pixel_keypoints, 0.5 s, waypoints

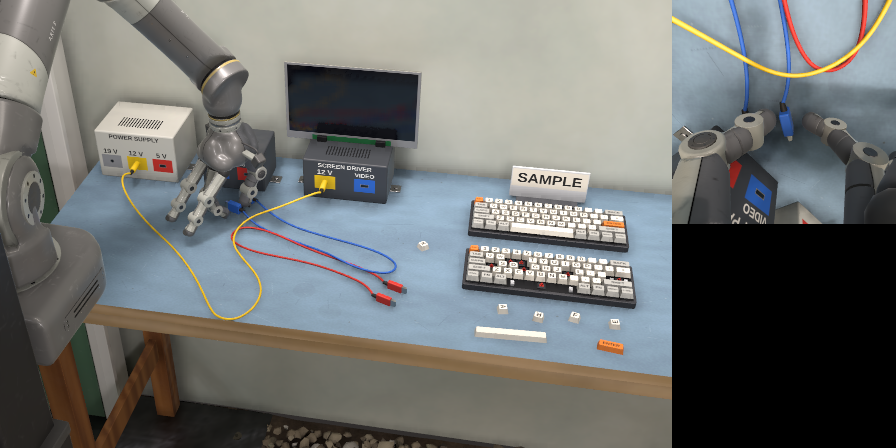R -197 -44 1736, 4 79 61, -76 42 -50, 28, tips 0 -21 176, 30 126 155, 0 30 178, -30 127 155. Camera 1822, 0 -81 -58

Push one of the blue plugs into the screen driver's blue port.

R393389500407460498393471502t500502500i500500500m500487503r500500500
